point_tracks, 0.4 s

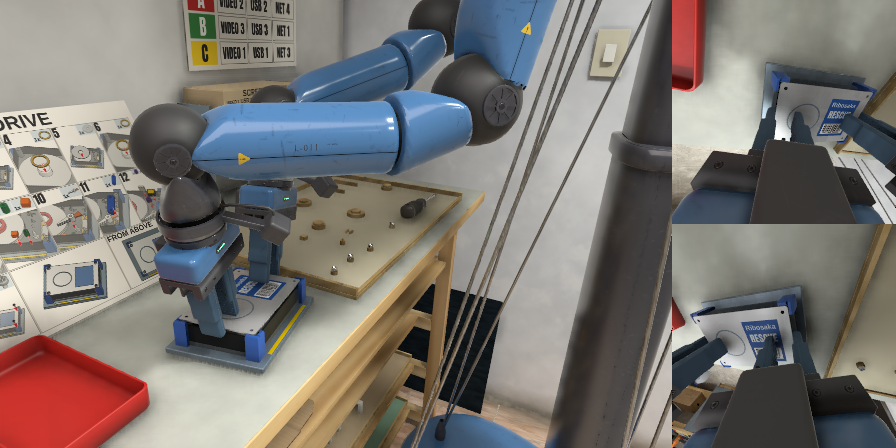R -103 68 675, -8 99 13, 28 -10 95, 25. L -140 110 562, 5 82 57, 29 -56 78, 25. Base. Camera 360, 2 -93 -36
0: (269.3, 187.0, 0.660)
1: (256.9, 273.2, 0.653)
2: (270.3, 267.1, 0.697)
10: (196.3, 233.5, 0.494)
11: (227.0, 301.6, 0.579)
12: (208.9, 328.0, 0.545)
base: (0.000, 0.000, 0.000)

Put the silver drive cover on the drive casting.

0: (271.2, 184.1, 0.665)
1: (258.7, 269.6, 0.658)
2: (271.5, 264.2, 0.700)
10: (194.2, 234.9, 0.488)
11: (225.6, 302.8, 0.574)
12: (207.9, 329.2, 0.540)
